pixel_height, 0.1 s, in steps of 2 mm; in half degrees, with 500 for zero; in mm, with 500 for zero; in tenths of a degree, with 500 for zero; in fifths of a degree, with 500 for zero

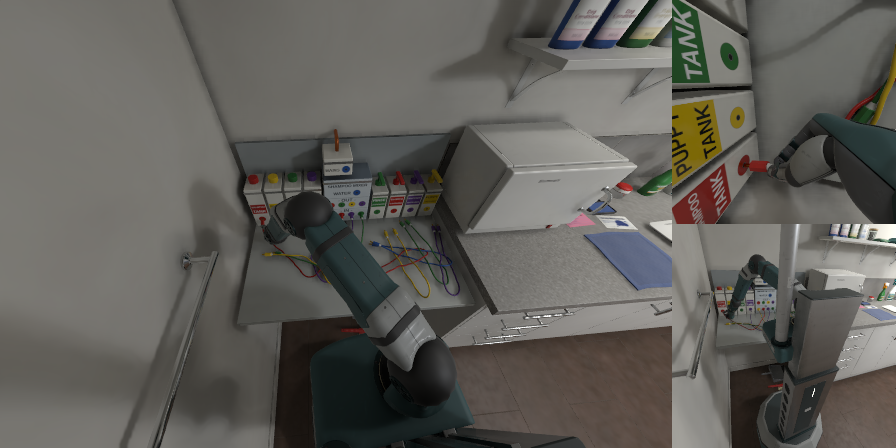R -315 759 623, -72 21 66, 25 97 -4, 0, tips 18 36 125, 17 53 126, 6 44 67. Base. Head -10 49. Camera 1661, 0 76 65, 100 0 0

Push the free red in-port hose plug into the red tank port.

R263228450500500500501t498509497i501491497m500500500 B500500500 E499500
